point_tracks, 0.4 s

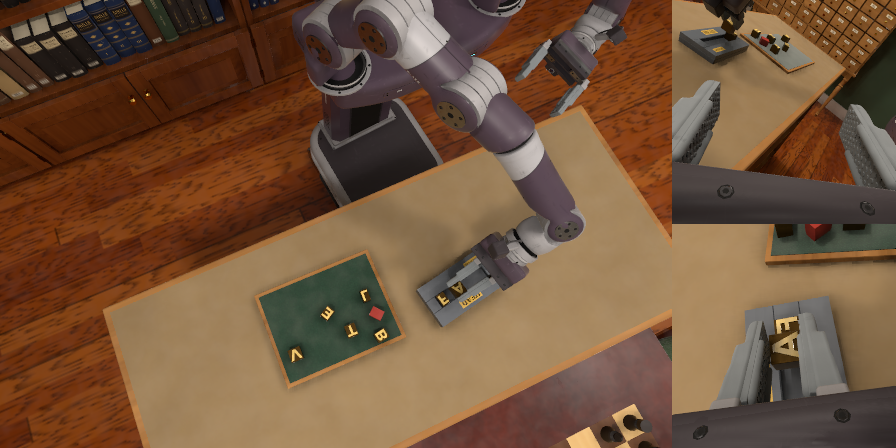R 241 125 881, -63 60 49, -56 -79 25, 24. L 412 -264 909, -64 76 -12, -74 -65 -15, 94. Base. Camera 959, -1 -27 -96
0: (509.4, 252.1, 0.822)
1: (466.0, 296.7, 0.875)
2: (451.8, 277.8, 0.887)
10: (574.4, 49.2, 0.924)
11: (520.6, 71.6, 0.901)
12: (558.9, 111.1, 0.917)
base: (0.000, 0.000, 0.000)

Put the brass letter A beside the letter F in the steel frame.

0: (504.6, 255.2, 0.829)
1: (457.9, 294.0, 0.885)
2: (451.5, 285.5, 0.890)
10: (574.4, 49.2, 0.924)
11: (520.6, 71.5, 0.901)
12: (558.9, 111.0, 0.917)
